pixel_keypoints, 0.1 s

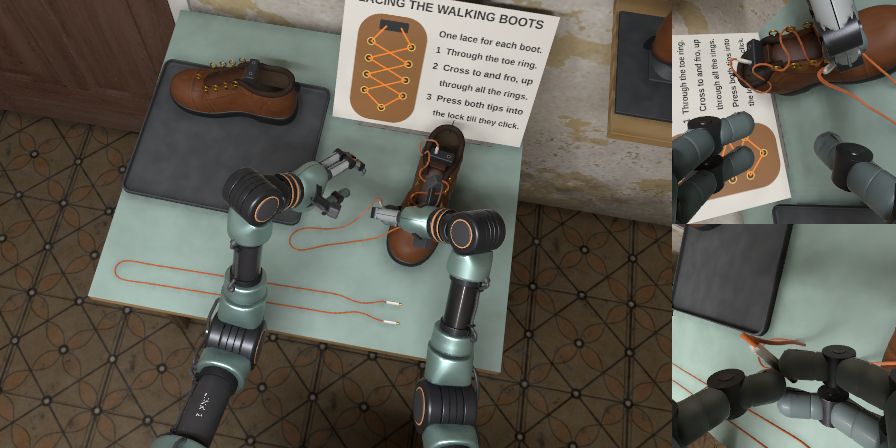R 88 -19 1320, -59 -13 79, 79 11 61, 0, tips 0 -8 129, 12 6 130, -12 3 129. L 22 -77 1250, 64 -15 75, -36 81 47, 36, tips 0 27 146, 12 -26 147, -12 -26 146. Base. Camera 2144, 1 -36 -93

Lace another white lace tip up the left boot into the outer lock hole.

R589496500541482500549484500t500502499i500498498m500500500 L465445500506453500517414500t500500500i500500500m500500500 B503489482
